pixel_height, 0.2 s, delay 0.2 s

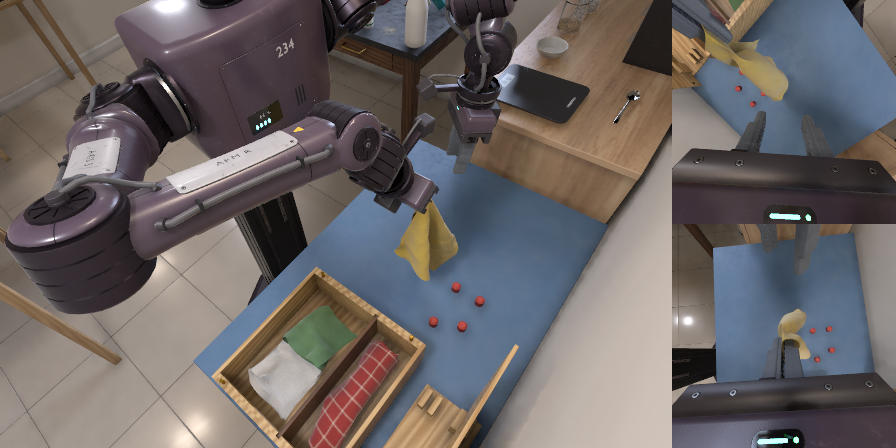R 80 568 465, 33 86 38, 76 0 -66, 2. L 168 565 550, -13 99 -11, -4 11 99, 45. Base. Camera 901, -8 80 59, 99 10 0

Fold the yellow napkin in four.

R409197336491500508498 L459155332488477517504 B500500500
